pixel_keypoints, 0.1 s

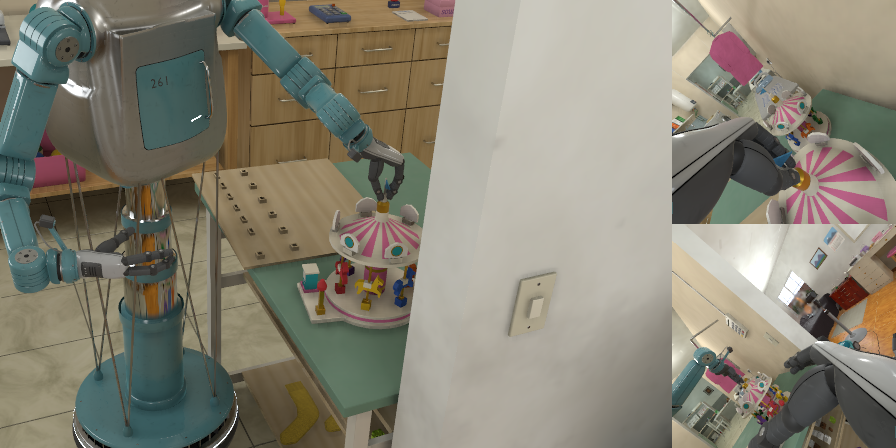R -366 38 1576, 66 -39 65, 75 39 -53, 96, tips 15 -12 123, 21 106 124, 4 106 125. L 107 -66 1749, 0 85 52, -92 20 -33, 5, tips 17 -36 125, 21 -55 125, 4 -57 125. Base. Camera 1084, 7 -87 -50

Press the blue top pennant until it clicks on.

R261566500t499500500i501501500m500500500 L550378501541456500554451501t500500500i500499500m500499499 B500500500
